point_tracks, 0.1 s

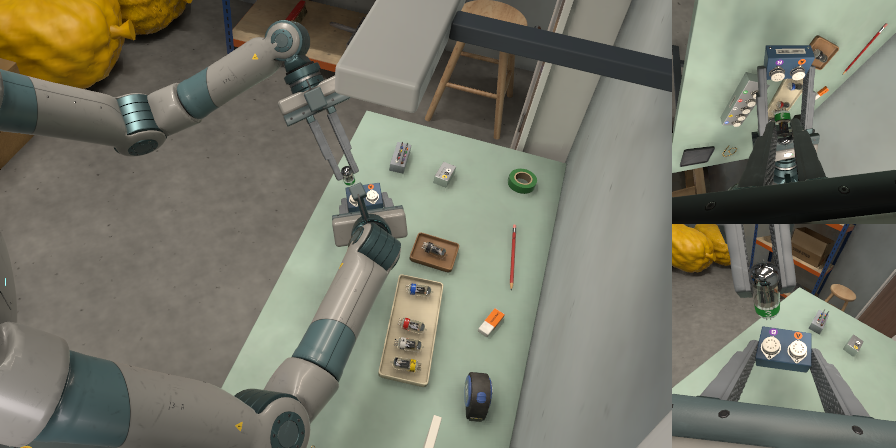R 58 -43 1352, -2 -33 94, 99 -14 -3, 69. L 18 -100 1272, 41 90 13, 91 -42 3, 20. Camera 1942, 4 -65 -76
0: (367.8, 221.2, 1.239)
1: (341.8, 204.7, 1.353)
2: (386.3, 198.2, 1.350)
10: (318.1, 110.2, 1.257)
11: (354.6, 164.9, 1.273)
12: (335.0, 173.9, 1.272)

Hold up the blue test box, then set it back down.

0: (361.2, 220.8, 1.225)
1: (341.9, 199.7, 1.340)
2: (382.0, 194.8, 1.332)
10: (319.8, 114.0, 1.260)
11: (351.4, 170.6, 1.278)
12: (341.7, 175.1, 1.277)
